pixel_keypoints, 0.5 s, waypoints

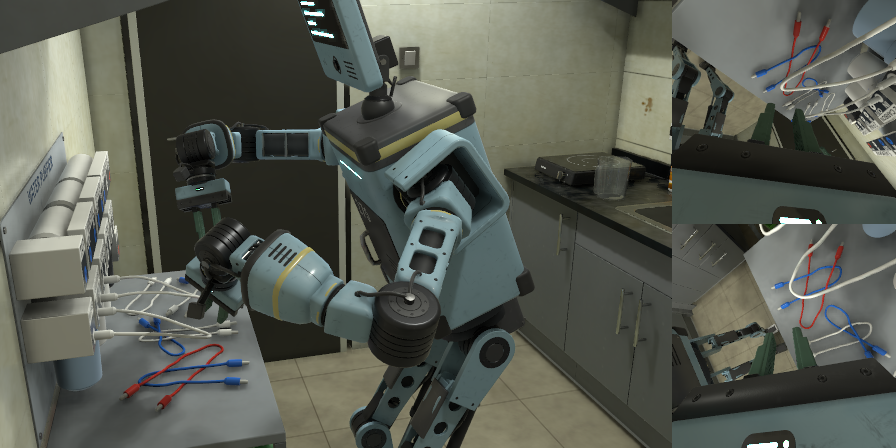R -272 31 1497, 19 97 -15, -98 20 7, 25. L -220 157 1252, -21 58 78, -80 -56 20, 26. Base. Camera 1532, -1 -95 -31

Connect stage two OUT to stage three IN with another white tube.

R363489513393556539377568518 L407590483391629485411651485 B500500500
